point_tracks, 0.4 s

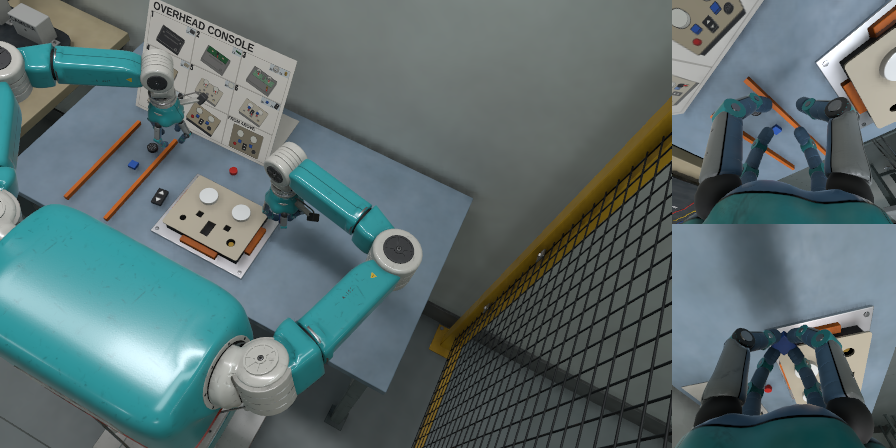R -125 -16 1237, -12 49 86, -99 -1 -13, 16, tips 0 -14 122, 14 0 123, 0 15 122, -15 0 122. L -409 -221 1296, -13 49 86, 91 41 -9, 40, tips 0 27 123, 26 0 123, 0 -27 123, -26 0 123. Base. Camera 1166, 12 -49 -86
0: (283.9, 188.5, 1.133)
1: (289.9, 216.3, 1.239)
2: (274.7, 216.1, 1.234)
3: (0.000, -0.014, 0.122)
4: (0.014, 0.000, 0.123)
5: (0.000, 0.015, 0.122)
6: (-0.015, 0.000, 0.122)
10: (162.9, 100.5, 1.193)
11: (180.9, 138.9, 1.293)
12: (159.7, 129.5, 1.299)
13: (0.000, 0.027, 0.123)
14: (0.026, 0.000, 0.123)
15: (0.000, -0.027, 0.123)
16: (-0.026, 0.000, 0.123)
base: (0.000, 0.000, 0.000)

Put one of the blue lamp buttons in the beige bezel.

0: (241.9, 186.5, 1.117)
1: (248.3, 216.0, 1.221)
2: (239.6, 213.7, 1.221)
3: (0.000, -0.002, 0.116)
4: (-0.005, 0.000, 0.112)
5: (0.000, -0.003, 0.113)
6: (0.003, 0.000, 0.112)
10: (162.8, 100.5, 1.193)
11: (180.8, 138.8, 1.293)
12: (159.6, 129.4, 1.299)
